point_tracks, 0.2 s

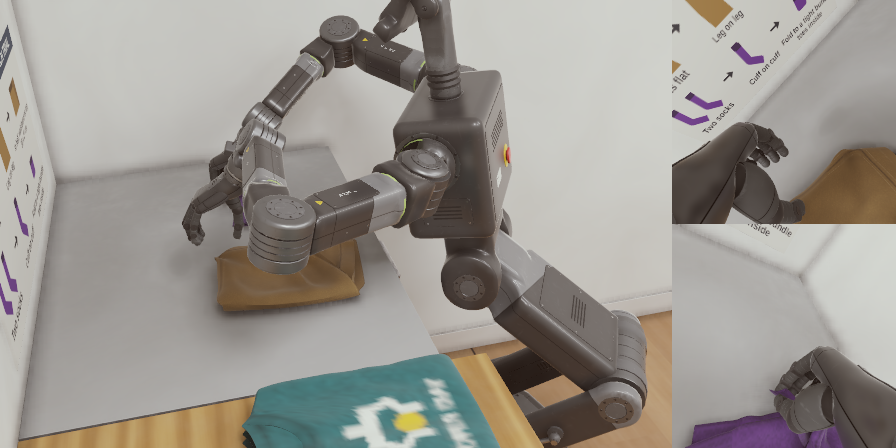R -255 -69 1962, 3 88 48, -87 -21 44, 0, tips 16 45 121, 20 60 125, 4 58 124, -13 54 122, -28 56 110. L -229 17 1619, 5 86 50, 100 -3 -5, 56, tips 15 -11 124, 21 -83 125, 4 -83 125, -13 -83 122, -28 -85 109. Base. Camera 1746, -5 -86 -50
0: (222.2, 147.3, 1.904)
1: (230.7, 194.8, 1.957)
2: (223.8, 193.2, 1.966)
3: (0.016, 0.045, 0.121)
4: (0.020, 0.060, 0.125)
5: (0.004, 0.058, 0.124)
6: (-0.013, 0.054, 0.122)
7: (-0.028, 0.056, 0.110)
10: (209.6, 177.1, 1.559)
11: (236.9, 231.3, 1.617)
12: (198.3, 232.4, 1.621)
13: (0.015, -0.011, 0.124)
14: (0.021, -0.083, 0.125)
15: (0.004, -0.083, 0.125)
16: (-0.013, -0.083, 0.122)
17: (-0.028, -0.085, 0.109)
base: (0.000, 0.000, 0.000)

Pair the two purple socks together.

0: (225.1, 141.4, 1.900)
1: (233.7, 189.5, 1.952)
2: (226.4, 188.2, 1.959)
3: (0.021, 0.079, 0.099)
4: (0.020, 0.035, 0.114)
5: (0.005, 0.046, 0.119)
6: (-0.013, 0.053, 0.122)
10: (209.6, 177.3, 1.559)
11: (236.9, 231.5, 1.617)
12: (198.2, 232.6, 1.621)
14: (0.021, -0.082, 0.125)
base: (0.000, 0.000, -0.001)
